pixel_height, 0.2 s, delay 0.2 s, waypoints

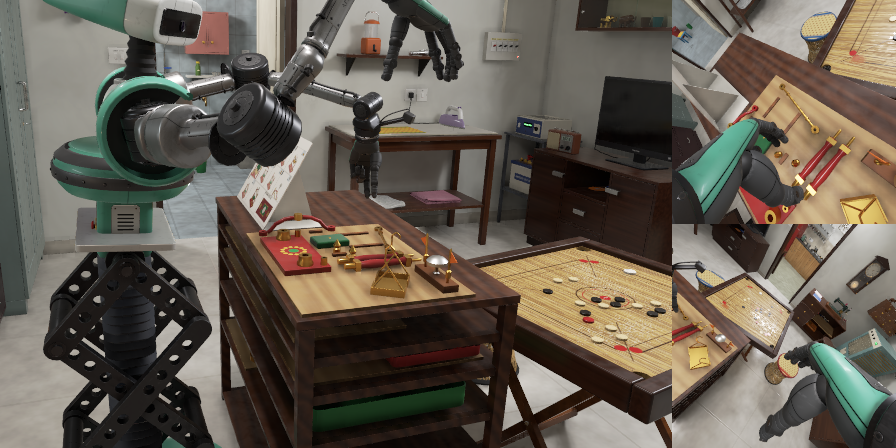R 137 51 1082, 1 100 0, 87 -1 49, 96, tips 15 -12 123, 21 106 124, 4 106 125, -13 107 122, -28 104 102. L 105 368 1535, 6 94 -33, 3 -34 -94, 69, tips 15 -4 124, 24 -86 126, 6 -90 125, -10 -40 66, -22 -39 60. Base. Camera 563, 1 29 96, 100 -3 0

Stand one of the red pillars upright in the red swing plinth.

R418113444502466498500 L372224106495477503468t500482500i500512500m500520500r500500500l500500500 B500500500
